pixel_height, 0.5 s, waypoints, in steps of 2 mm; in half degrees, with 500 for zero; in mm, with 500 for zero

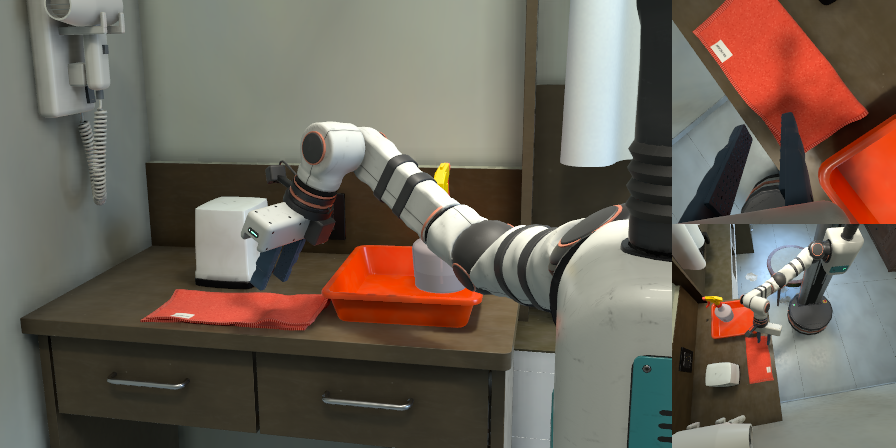R -89 340 1139, -38 89 26, 58 1 81, 38. Camera 1204, -1 23 97, 100 3 0

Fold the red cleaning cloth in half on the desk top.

R280307405501485501500
